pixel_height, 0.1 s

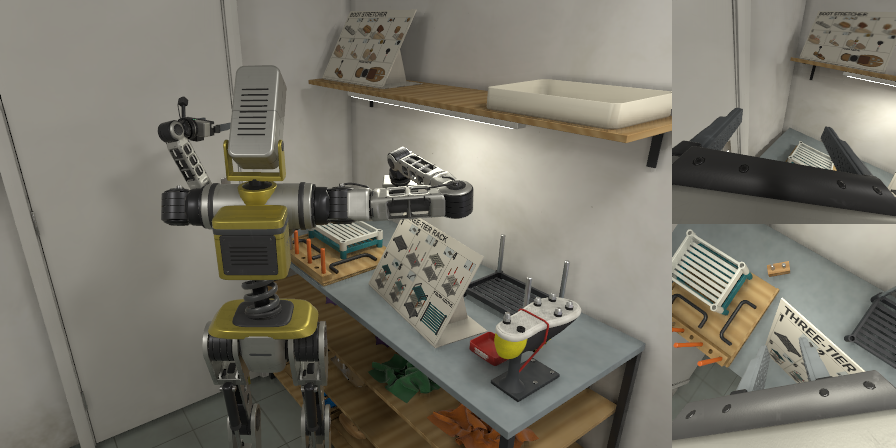R 202 604 1589, 10 90 43, 98 -1 -19, 42. L -420 339 1735, 47 7 88, 88 7 -47, 110. Base. Camera 914, -1 38 92, 100 3 0

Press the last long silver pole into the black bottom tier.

R385205302499492501500 L215122575 B500500500
